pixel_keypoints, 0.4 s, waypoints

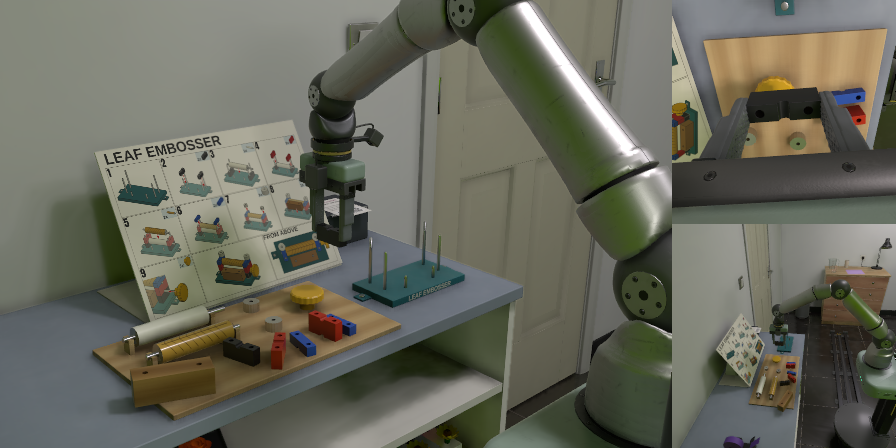R -8 7 1332, -1 95 32, 68 24 -70, 57. Base. Camera 576, 0 -95 -32

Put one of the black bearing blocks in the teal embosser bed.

R540376541525471537552484542 B500500500
